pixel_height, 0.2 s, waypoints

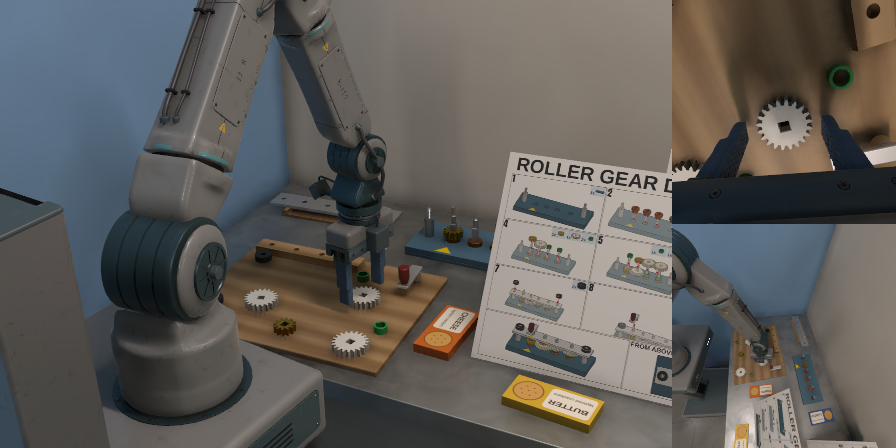R 7 727 1247, 0 100 0, 64 0 77, 69. Base. Camera 765, -2 44 90, 100 5 0

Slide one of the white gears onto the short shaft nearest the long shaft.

R362292025 B500500500
